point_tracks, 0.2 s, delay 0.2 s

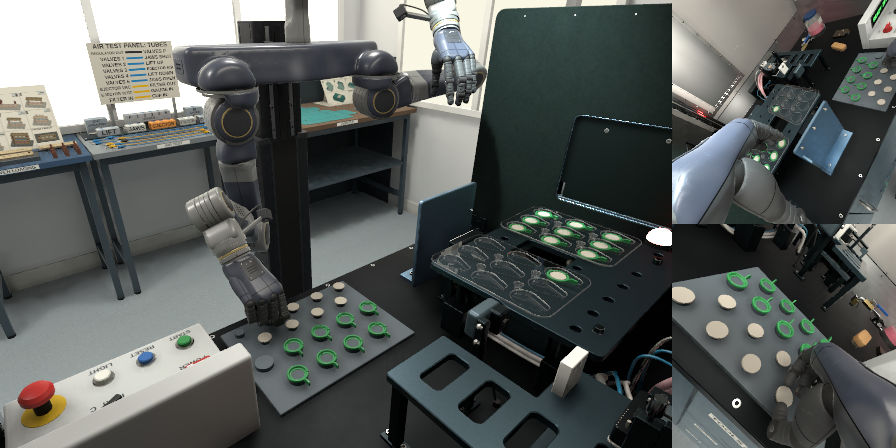R -131 187 780, 1 90 44, 76 28 -58, 11, tips 17 28 107, 18 64 108, 6 43 74, -10 40 66, -21 39 59. L 245 -295 931, 1 90 44, -16 -44 88, 96, tips 15 12 123, 21 -106 124, 4 -106 125, -13 -107 122, -28 -104 102. Base. Camera 1323, 0 -90 -44
0: (261.2, 267.3, 0.727)
1: (261.5, 317.1, 0.789)
2: (272.2, 323.8, 0.771)
3: (0.017, 0.028, 0.107)
4: (0.018, 0.064, 0.108)
5: (0.006, 0.043, 0.074)
6: (-0.010, 0.040, 0.066)
7: (-0.021, 0.039, 0.059)
10: (448.2, 36.3, 0.878)
11: (432.7, 90.2, 0.983)
12: (452.6, 98.2, 0.880)
13: (0.015, 0.012, 0.123)
14: (0.021, -0.106, 0.124)
15: (0.004, -0.106, 0.125)
16: (-0.013, -0.107, 0.122)
17: (-0.028, -0.104, 0.102)
base: (0.000, 0.000, 0.000)

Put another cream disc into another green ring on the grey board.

0: (261.7, 264.6, 0.723)
1: (262.5, 315.3, 0.784)
2: (272.0, 321.2, 0.768)
3: (0.017, 0.030, 0.105)
4: (0.018, 0.060, 0.106)
5: (0.006, 0.043, 0.071)
6: (-0.010, 0.040, 0.063)
7: (-0.021, 0.039, 0.057)
10: (448.3, 36.4, 0.878)
11: (432.8, 90.3, 0.983)
12: (452.7, 98.3, 0.880)
